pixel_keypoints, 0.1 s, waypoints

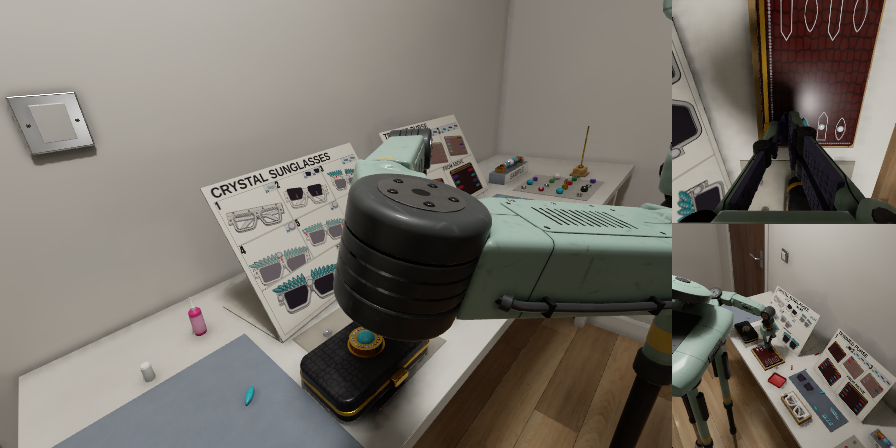R 150 98 653, 10 92 39, 67 23 -70, 10. Base. Camera 401, -10 -92 -39

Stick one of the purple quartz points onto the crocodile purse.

R574491501569570497579577504 B500500500
